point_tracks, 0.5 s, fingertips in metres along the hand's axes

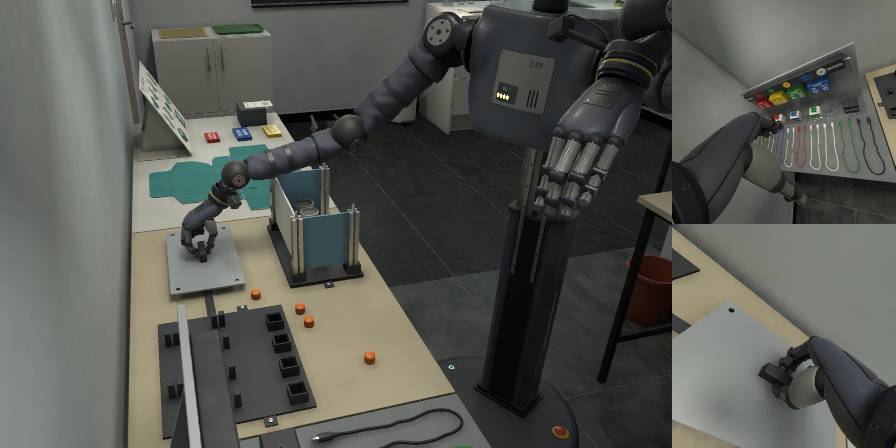R -347 68 1538, -1 88 48, -96 12 -25, 13, tips 15 32 124, 23 60 125, 6 60 125, -9 40 60, -21 40 54. L 288 -44 738, -1 88 48, 70 -34 63, 96, tips 15 12 123, 21 -106 124, 4 -106 125, -13 -107 122, -28 -104 102. Base. Camera 1638, 1 -88 -48
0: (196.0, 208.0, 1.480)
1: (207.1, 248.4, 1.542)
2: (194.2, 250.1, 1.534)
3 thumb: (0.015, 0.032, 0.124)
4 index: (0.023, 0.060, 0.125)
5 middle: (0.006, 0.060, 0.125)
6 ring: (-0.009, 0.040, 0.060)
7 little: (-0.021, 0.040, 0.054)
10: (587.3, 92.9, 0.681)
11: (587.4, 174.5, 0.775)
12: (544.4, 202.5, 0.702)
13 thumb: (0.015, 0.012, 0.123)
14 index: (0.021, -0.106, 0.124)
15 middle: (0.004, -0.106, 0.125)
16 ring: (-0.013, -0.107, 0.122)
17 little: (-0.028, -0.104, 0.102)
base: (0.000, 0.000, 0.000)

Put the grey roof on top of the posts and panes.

0: (194.6, 183.5, 1.449)
1: (203.5, 226.1, 1.509)
2: (195.4, 227.0, 1.504)
3 thumb: (0.016, 0.050, 0.118)
4 index: (0.022, 0.051, 0.122)
5 middle: (0.006, 0.051, 0.122)
6 ring: (-0.010, 0.041, 0.056)
7 little: (-0.021, 0.042, 0.051)
